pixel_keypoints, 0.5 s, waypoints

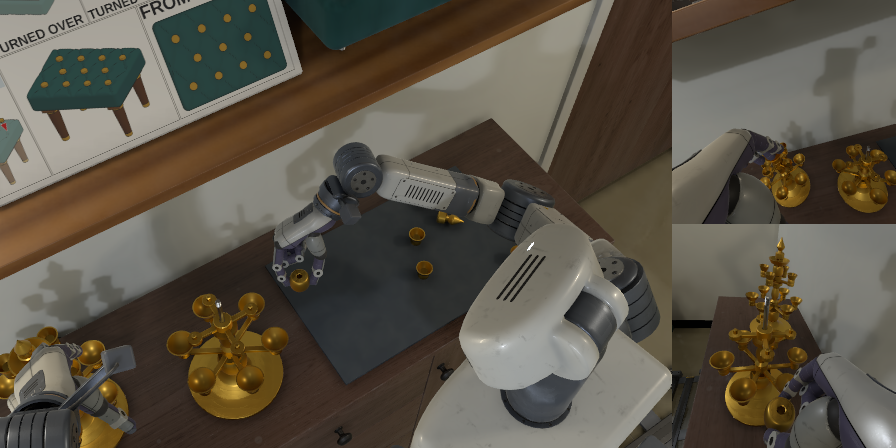R -64 94 1300, 2 87 49, -100 4 -3, 18, tips 15 24 124, 16 68 125, 7 45 62, -10 42 56, -22 42 51. L -276 191 872, 24 34 91, 68 61 -41, 96, tips 15 12 123, 21 -106 124, 4 -106 125, -13 -107 122, -28 -104 102. Base. Camera 1351, 1 -56 -83

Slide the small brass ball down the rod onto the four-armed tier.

R373477405387576409372577410t502522494i503478493m500500500r500500501l501500501 L200720500291797500236693500 B500500500
